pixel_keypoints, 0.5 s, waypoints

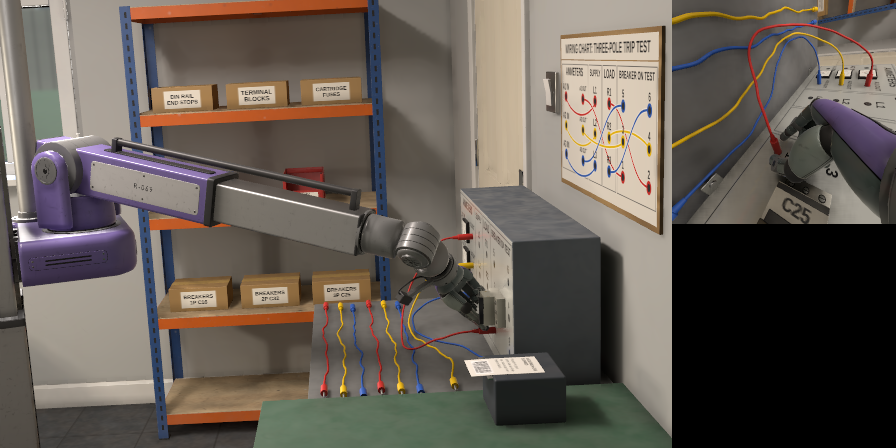R 276 189 1746, 70 71 1, -1 -1 100, 10, tips 15 27 122, 15 69 123, 6 35 85, -9 30 73, -18 31 65. Base. Camera 1391, -5 -98 -18

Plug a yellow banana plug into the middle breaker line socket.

R567564514605637500609635495t500503500i501495499m500501502r500501505l500501505
